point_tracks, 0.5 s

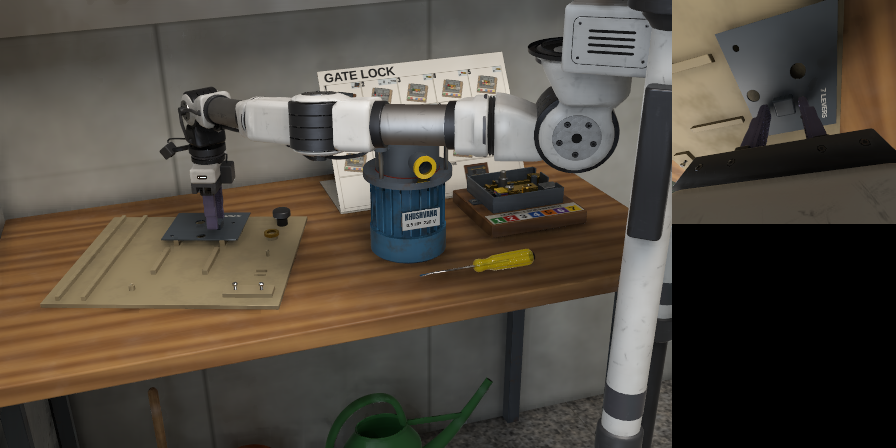R -235 -12 1555, 4 91 42, 10 -42 90, 40. Base. Camera 663, -5 -91 -41
0: (207.6, 158.8, 1.505)
1: (210.7, 223.2, 1.528)
2: (217.9, 210.5, 1.582)
base: (0.000, 0.000, 0.000)

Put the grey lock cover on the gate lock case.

0: (208.2, 162.9, 1.508)
1: (213.6, 222.6, 1.550)
2: (216.0, 218.4, 1.568)
